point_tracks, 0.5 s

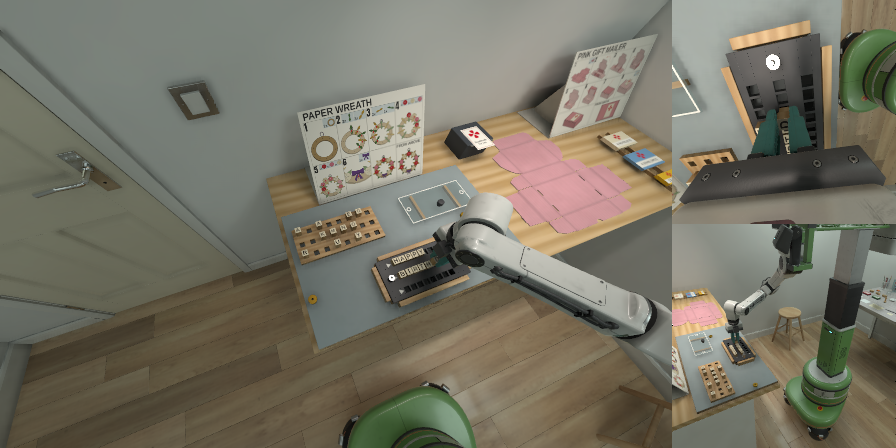R 286 96 623, 1 48 87, 34 82 -46, 17. Base. Head -20 61. Camera 670, 0 -49 -87
0: (458.5, 239.4, 0.518)
1: (434.3, 251.7, 0.632)
2: (441.7, 263.6, 0.615)
base: (0.000, 0.000, 0.000)
head: (-0.351, 1.063)

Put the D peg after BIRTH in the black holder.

0: (456.2, 241.7, 0.528)
1: (433.5, 254.5, 0.640)
2: (439.3, 264.1, 0.626)
head: (-0.348, 1.063)
